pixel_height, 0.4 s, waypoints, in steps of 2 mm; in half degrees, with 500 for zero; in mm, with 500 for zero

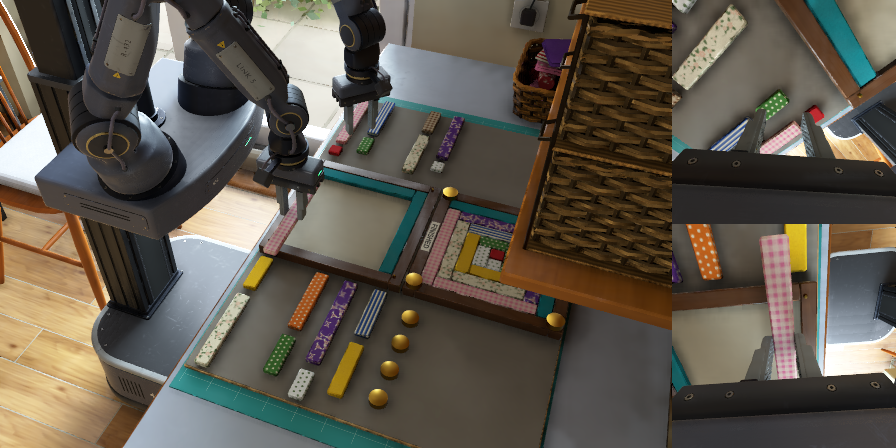R -87 889 937, 0 100 -1, -93 0 37, 24. L 45 889 1199, 0 100 0, -92 0 -38, 40. Camera 1716, -1 70 71, 100 1 0

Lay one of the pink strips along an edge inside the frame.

R300186414501500500476 L357107413499537500500
